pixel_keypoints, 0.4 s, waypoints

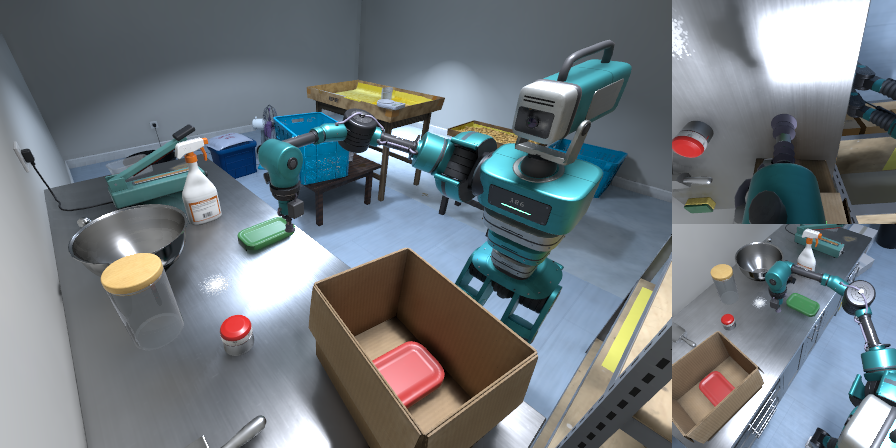R -113 14 779, 0 83 56, 67 -41 62, 40. Camera 583, 1 -83 -55

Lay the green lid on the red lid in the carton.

R430441664426504654442490648
